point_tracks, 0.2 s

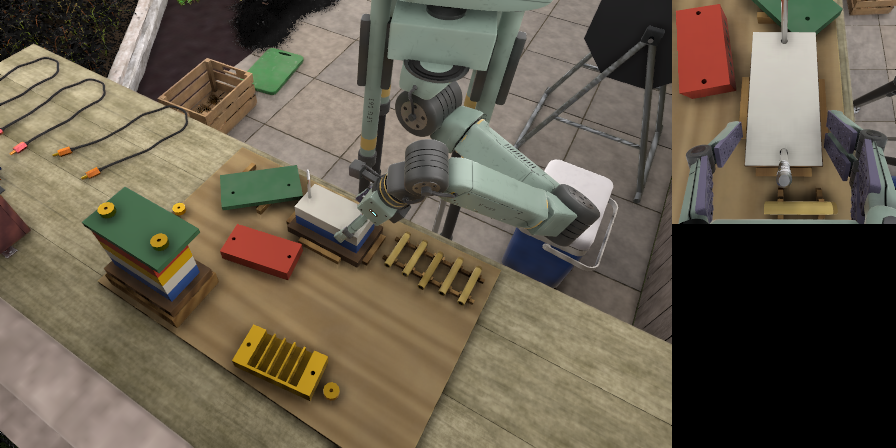R 36 -10 935, -43 31 85, 53 -67 51, 90. Base. Camera 824, 0 -61 -80
0: (383.9, 196.4, 0.833)
1: (338.5, 236.9, 0.907)
2: (366.7, 200.2, 0.963)
base: (0.000, 0.000, 0.000)

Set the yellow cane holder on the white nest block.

0: (384.7, 190.4, 0.820)
1: (338.6, 232.0, 0.894)
2: (367.1, 195.1, 0.951)
